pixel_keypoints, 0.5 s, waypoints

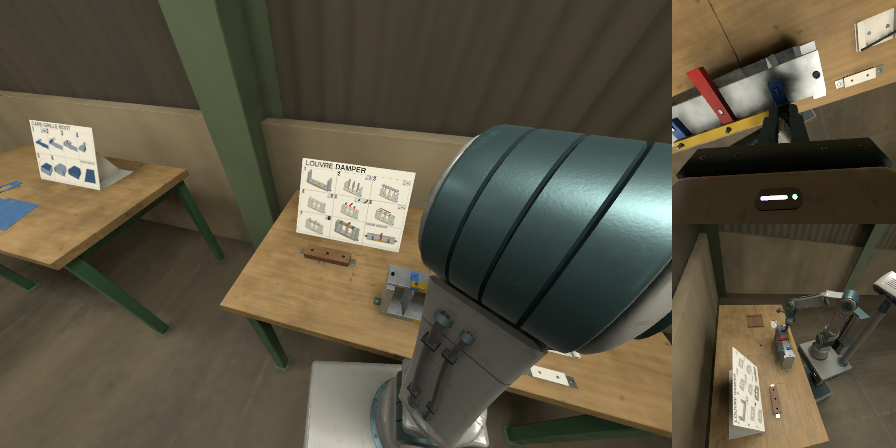R 372 169 517, 1 72 70, 86 34 -37, 13. Base. Camera 679, 0 -72 -69

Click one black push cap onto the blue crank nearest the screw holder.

R687566508653607502663613512 B500500500
